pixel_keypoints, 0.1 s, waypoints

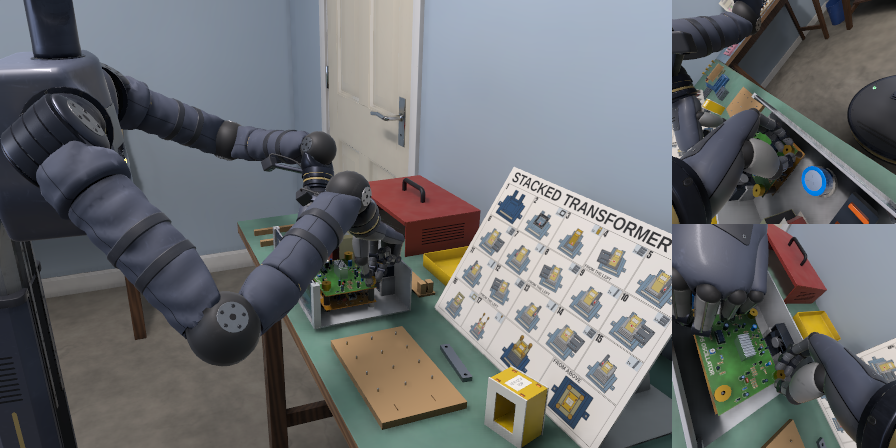R 66 98 1125, 2 93 36, 54 -31 78, 8, tips 13 34 123, 24 58 125, 6 57 124, -9 40 59, -21 40 54. L -52 66 1211, 2 93 37, 5 -37 93, 8, tips 16 -35 124, 24 -59 125, 6 -57 124, -10 -40 59, -21 -40 53. Base. Camera 1397, -2 -93 -37

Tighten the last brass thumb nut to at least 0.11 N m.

R534487501530578507538574497t506518494i498491497m500494497r500500499l500501498 L471464500475545496471551503t501484494i498510497m500506497r500499498l500499499 B500500500
